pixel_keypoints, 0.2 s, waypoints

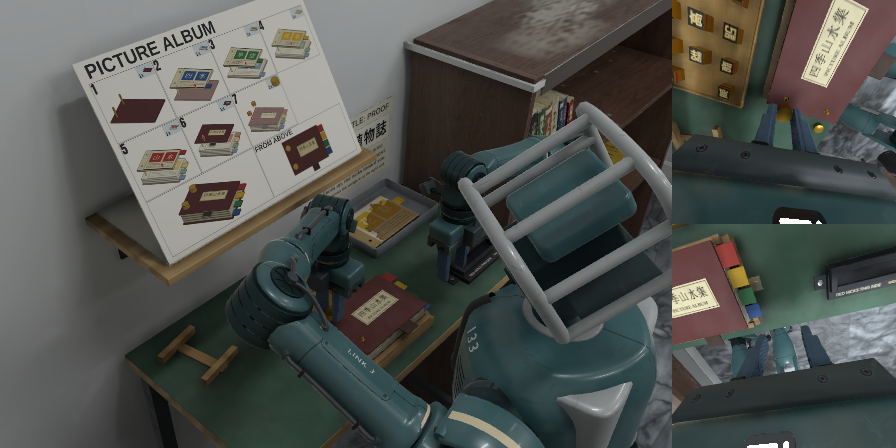R 216 80 1308, 1 80 60, 68 -45 58, 46. L -10 153 1241, 0 80 60, 80 36 -48, 21. Base. Camera 970, 0 -79 -61

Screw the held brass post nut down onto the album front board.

R620485500604575500624550500 L493549500498630504489624496
